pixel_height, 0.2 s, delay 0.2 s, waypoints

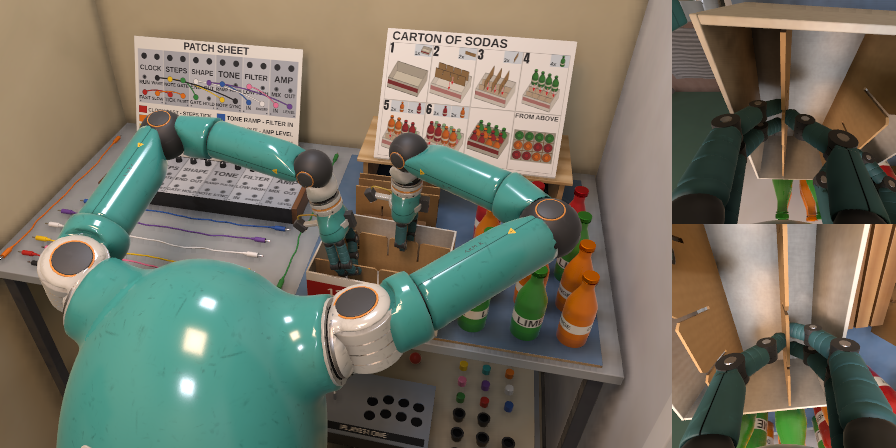R 125 844 973, 1 100 6, 29 -6 96, 0, tips 0 -4 145, 12 10 146, -12 10 146. L 17 845 906, 30 95 -8, 29 -1 96, 0, tips 0 7 144, 12 -7 145, -12 -6 146. Base. Camera 955, -1 63 78, 100 2 0

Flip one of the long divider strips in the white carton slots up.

R402243110499500500501t500519489i500485493m500484493 L353263109510500497500t500477487i500517491m500519491 B499500500
